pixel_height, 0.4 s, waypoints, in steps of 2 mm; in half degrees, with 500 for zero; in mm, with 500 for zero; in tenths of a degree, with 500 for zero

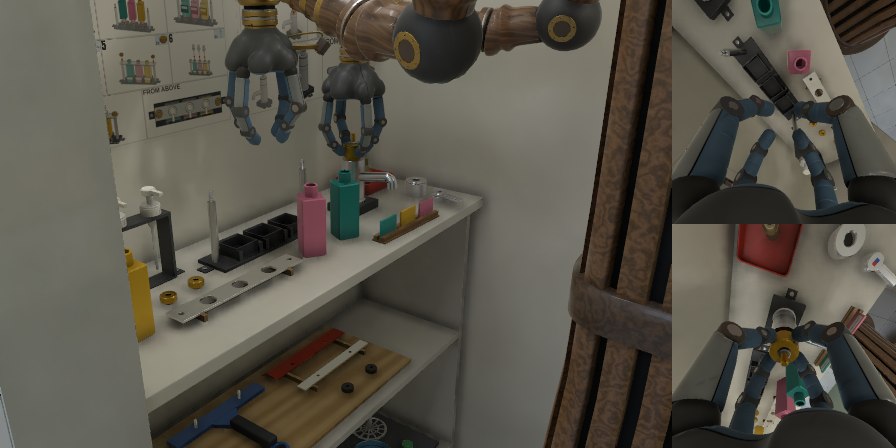R 34 359 1364, 0 100 0, 42 0 -91, 38, tips 0 -29 179, 29 -1 179, 1 29 179, -29 1 179. L -128 270 1136, 0 100 0, 88 0 -48, 46, tips 0 32 179, 33 0 179, 0 -33 179, -33 -1 179. Base. Camera 1354, 0 37 93, 100 1 0

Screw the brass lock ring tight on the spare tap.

R352145497500590500481t500534479i454501468m499453467r544499468 L265130542500500500501t500500500i500500500m500500500r500500500 B500500500
